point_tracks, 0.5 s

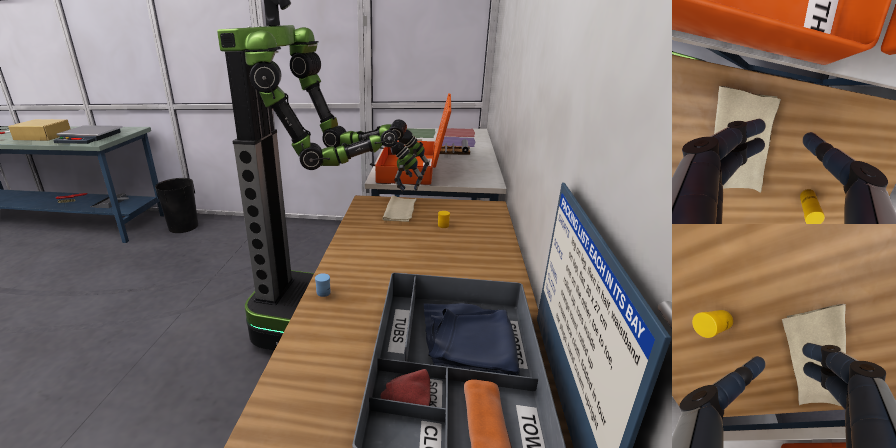R 328 -166 1941, 15 90 40, -92 -1 38, 40, tips 0 -29 145, 12 28 146, -12 28 146. L 392 -250 2114, 16 87 47, 98 -8 -19, 40, tips 0 29 145, 12 -28 146, -12 -28 146. Base. Camera 849, -5 -90 -42
0: (406.0, 160.2, 1.893)
1: (415.0, 185.8, 1.930)
2: (401.7, 186.1, 1.953)
3: (0.000, -0.029, 0.145)
4: (0.012, 0.028, 0.146)
5: (-0.012, 0.028, 0.146)
10: (413.7, 148.2, 2.058)
11: (421.8, 171.1, 2.108)
12: (409.2, 172.3, 2.120)
13: (0.000, 0.029, 0.145)
14: (0.012, -0.028, 0.146)
15: (-0.012, -0.028, 0.146)
base: (0.000, 0.000, 0.000)

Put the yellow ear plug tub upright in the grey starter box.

0: (406.0, 160.1, 1.893)
1: (415.0, 185.8, 1.930)
2: (401.7, 186.0, 1.953)
4: (0.012, 0.029, 0.146)
5: (-0.012, 0.029, 0.146)
10: (413.7, 148.2, 2.058)
11: (421.8, 171.0, 2.109)
12: (409.2, 172.3, 2.120)
13: (0.000, 0.030, 0.145)
14: (0.012, -0.029, 0.146)
base: (0.020, -0.061, 0.065)
